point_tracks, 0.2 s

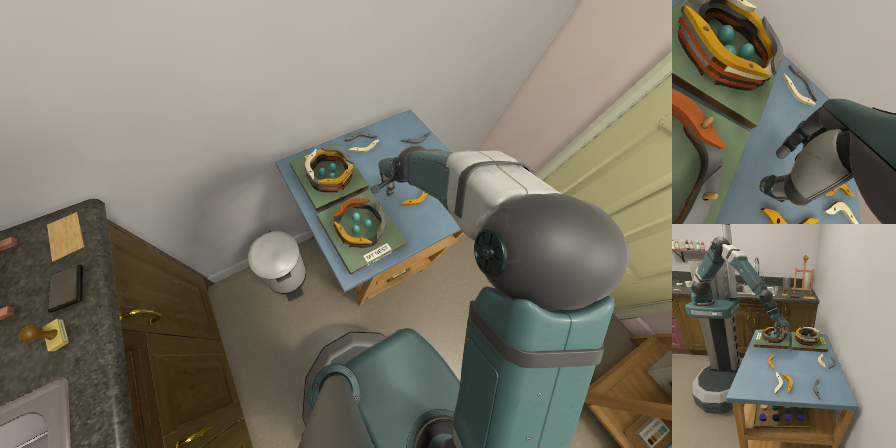R 157 -113 777, 13 51 85, -20 -83 53, 15, tips 15 26 125, 15 68 126, 6 44 74. Base. Head 62 63. Camera 740, 0 -45 -89
0: (387.8, 158.0, 0.675)
1: (387.7, 190.7, 0.768)
2: (384.2, 182.2, 0.786)
3: (0.015, 0.026, 0.125)
4: (0.015, 0.068, 0.126)
5: (0.006, 0.044, 0.074)
base: (0.000, 0.000, 0.000)
head: (1.083, 1.100)

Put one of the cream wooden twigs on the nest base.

0: (393.6, 160.2, 0.683)
1: (388.8, 191.1, 0.781)
2: (386.8, 182.0, 0.797)
